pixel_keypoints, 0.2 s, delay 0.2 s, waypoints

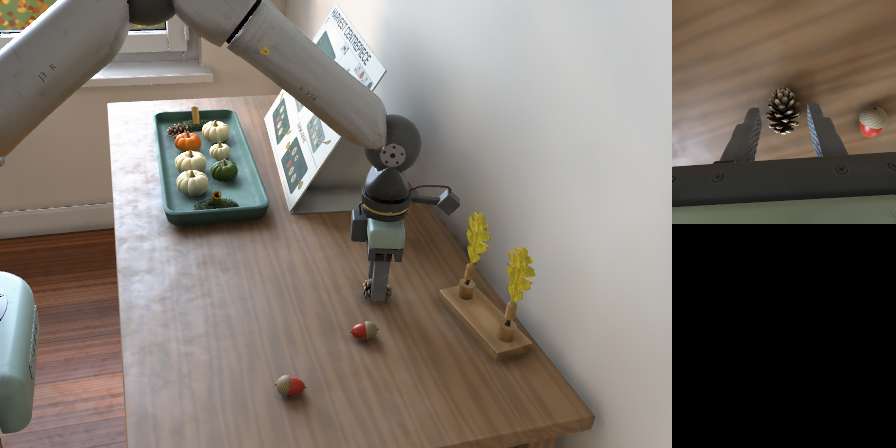R 61 85 1030, -6 85 52, 2 52 -85, 44. Camera 635, 6 -85 -52

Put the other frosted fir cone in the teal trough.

R547492507537581499540608515
